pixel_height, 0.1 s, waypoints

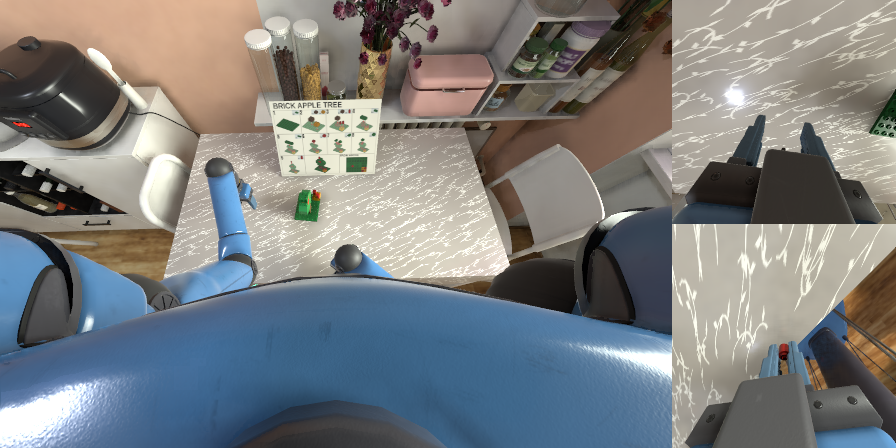R 32 818 147, 0 100 0, 79 0 -62, 15. L -352 785 409, 0 100 0, 100 0 -9, 52. Base. Camera 857, 0 92 38, 100 0 0

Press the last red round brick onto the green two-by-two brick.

R339261074500500500485 L246204073500501500500 B500499500
